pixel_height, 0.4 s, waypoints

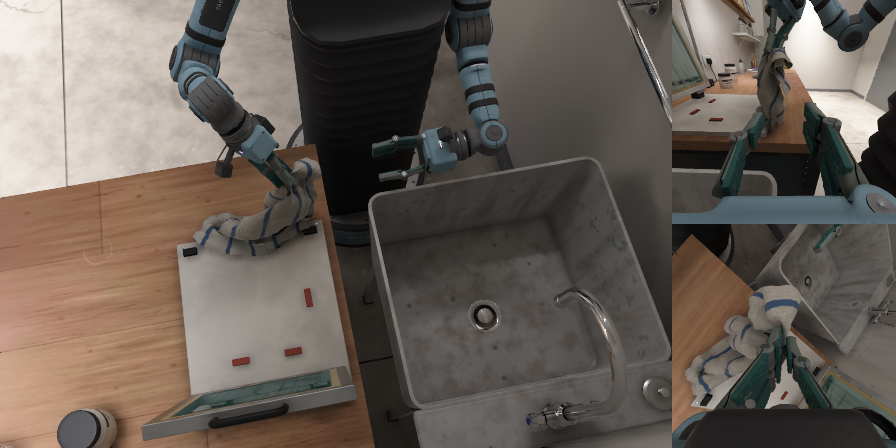R -111 1046 487, 45 87 -21, 68 -49 -54, 4. L 88 1131 561, -98 9 -20, -20 -3 98, 50. Camera 1276, -1 94 35, 100 1 0

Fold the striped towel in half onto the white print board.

R284179231494487503502 L383162146
